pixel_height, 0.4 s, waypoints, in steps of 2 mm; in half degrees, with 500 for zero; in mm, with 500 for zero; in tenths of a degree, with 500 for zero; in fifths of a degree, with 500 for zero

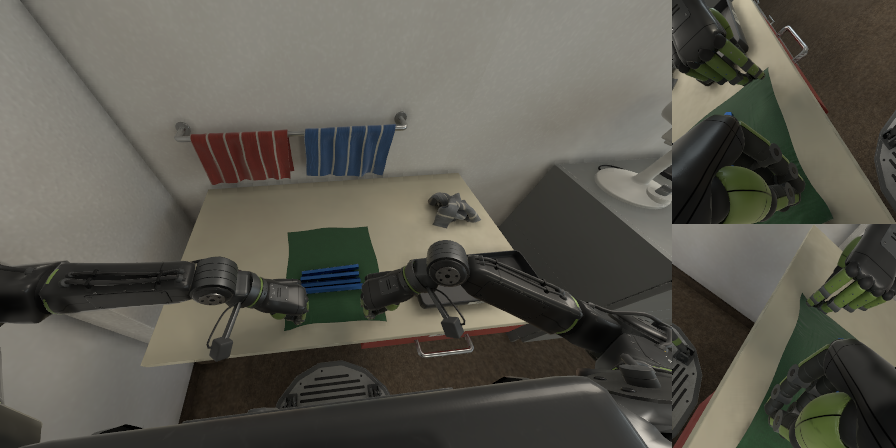R 94 548 180, 0 100 1, -100 0 -7, 0, tips 16 48 123, 24 54 125, 4 42 123, -10 43 56, -22 42 51. L -99 548 167, 0 100 1, -99 0 -11, 0, tips 16 -47 124, 24 -52 125, 5 -45 124, -10 -43 56, -22 -42 51. Base. Head -6 50. Camera 1357, 0 77 64, 100 0 0

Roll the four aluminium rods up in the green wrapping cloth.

R375309408500500500500t500504498i499497499m501504500r500501498l500501498 L293315408t499504500i499501500m501495501r500502506l501502505 B500500500 E500500
